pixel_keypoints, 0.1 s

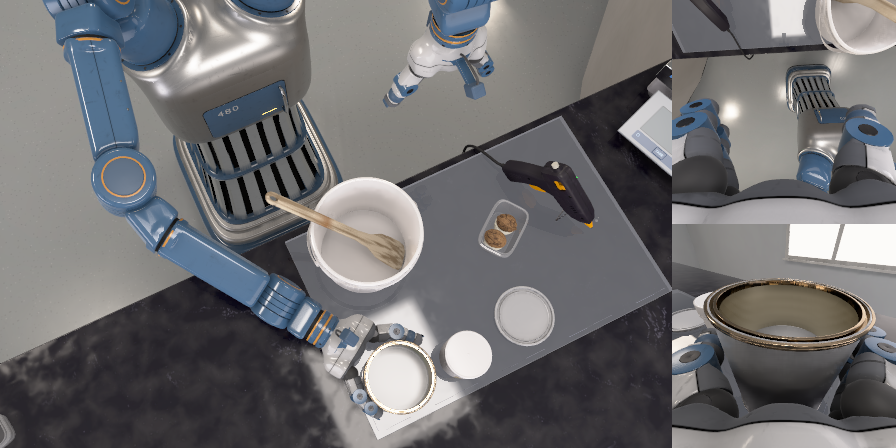R 89 241 983, 85 52 -7, -52 82 -24, 110, tips 0 -67 116, 15 66 118, -15 65 118. L 148 -213 872, 0 28 96, -90 41 -12, 115, tips 0 72 116, 15 -71 117, -15 -71 117. Camera 1098, 0 -28 -96

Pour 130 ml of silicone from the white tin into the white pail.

R491660500572670500534770501t500504500i500500500m500498500 L615206500
